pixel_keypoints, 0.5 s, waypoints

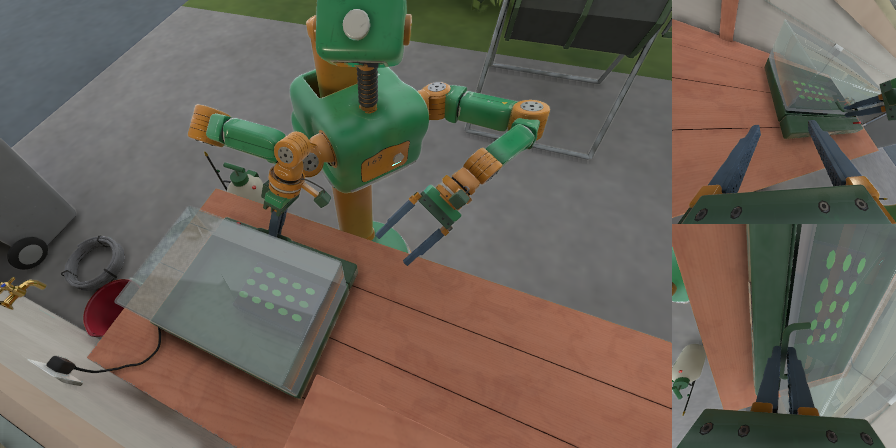R -138 26 794, -26 71 66, -41 54 -74, 9. L 122 46 730, -69 68 24, -72 -69 -11, 70. Camera 775, -10 -53 -84

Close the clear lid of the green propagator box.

R450461517445511521437527512 L604472500545510500573552500
